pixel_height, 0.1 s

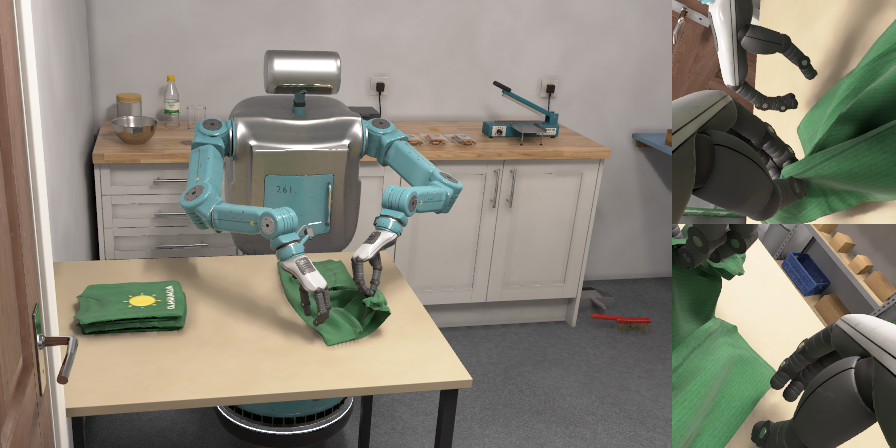R -10 806 1569, 7 100 5, 61 -1 -80, 31, tips 15 24 124, 21 70 125, 4 69 126. L 117 766 1623, 15 96 -26, 78 5 62, 0, tips 15 -41 123, 21 -56 125, 4 -55 124. Base. Camera 856, 2 35 94, 100 -5 0

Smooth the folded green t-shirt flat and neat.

R319318036502500500501t500500500i500500500m500500500 L369289091t501491497i499508497m500500499 B500500500
